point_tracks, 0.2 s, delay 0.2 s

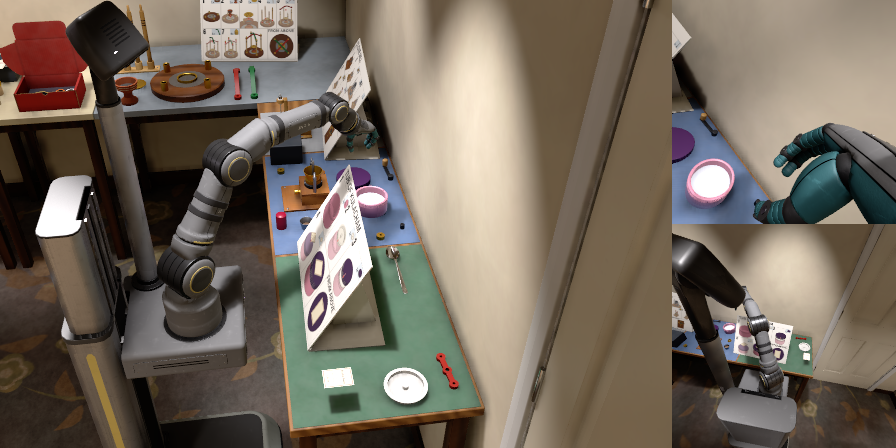R 64 -211 1835, -9 60 80, 89 -31 33, 36, tips 13 15 105, 20 64 105, 6 64 105. Base. Camera 1275, 0 -79 -62
0: (364.1, 112.7, 1.739)
1: (349.6, 147.9, 1.825)
2: (367.8, 142.3, 1.844)
3: (0.013, 0.015, 0.105)
4: (0.020, 0.064, 0.105)
5: (0.006, 0.064, 0.105)
base: (0.000, 0.000, 0.000)

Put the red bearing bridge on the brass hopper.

0: (380.2, 127.0, 1.655)
1: (365.4, 165.2, 1.737)
2: (385.1, 160.0, 1.753)
4: (0.020, 0.063, 0.105)
5: (0.006, 0.064, 0.106)
